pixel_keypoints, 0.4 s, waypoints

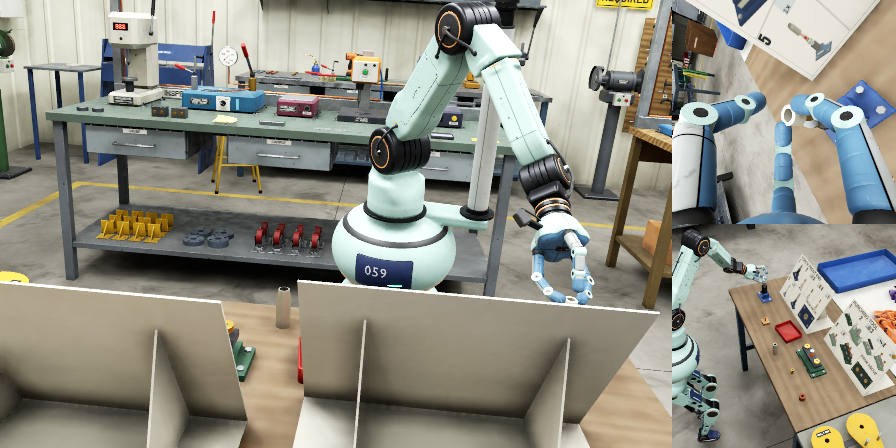R 379 113 983, -4 79 -61, -6 61 79, 26, tips 0 -28 146, 16 7 148, -16 8 146. Base. Camera 561, 6 -95 -32

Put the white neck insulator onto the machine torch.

R717527505734610512728624500t500500500i495501498m506500499
